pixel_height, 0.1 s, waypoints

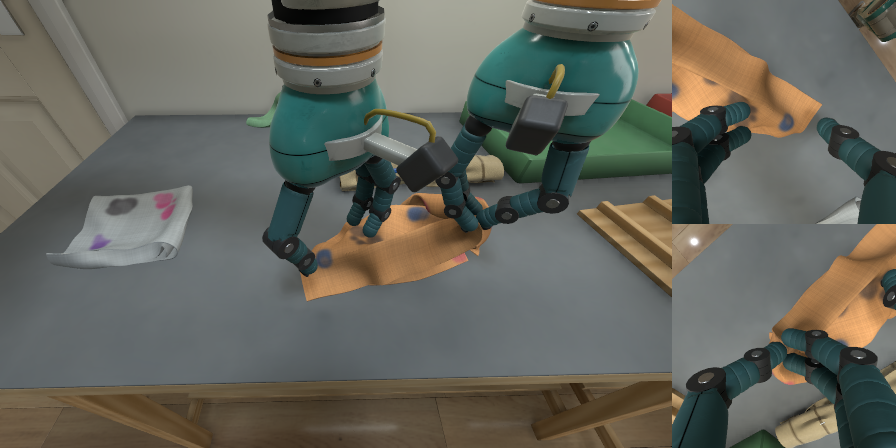R 138 181 194, -1 100 0, -87 0 49, 0, tips 0 -6 142, 12 6 145, -12 6 145. L 1 198 179, 3 100 3, -72 4 -69, 56, tips 0 37 146, 12 -36 146, -12 -36 146. Base. Head 0 45. Camera 265, 0 71 71, 100 0 0

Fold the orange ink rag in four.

R479214083500500500500t500512494i500488494m500490495 L337251048497497503501t500500500i500499501m500500500 B500499500 E500498
